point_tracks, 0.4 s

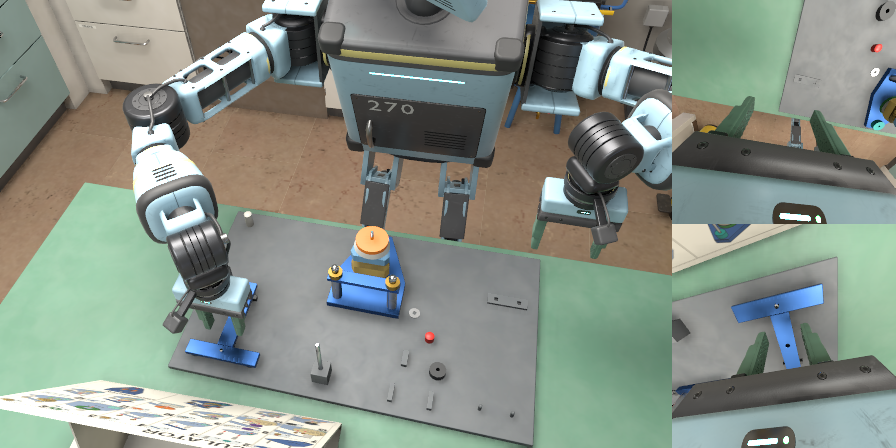R -190 170 1016, 4 64 77, -97 -16 19, 46. L 359 32 937, 5 63 78, -97 -16 19, 78. Base. Camera 1843, -5 -64 -77
0: (208.9, 283.3, 0.924)
1: (241.6, 327.0, 1.010)
2: (205.3, 319.5, 1.023)
10: (585.4, 192.4, 0.844)
11: (532.1, 238.5, 0.946)
12: (597.6, 248.9, 0.927)
base: (0.000, 0.000, 0.000)

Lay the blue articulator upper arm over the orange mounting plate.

0: (213.2, 292.9, 0.943)
1: (245.5, 334.4, 1.029)
2: (209.9, 327.2, 1.042)
10: (585.3, 192.5, 0.844)
11: (532.1, 238.6, 0.946)
12: (597.5, 249.0, 0.927)
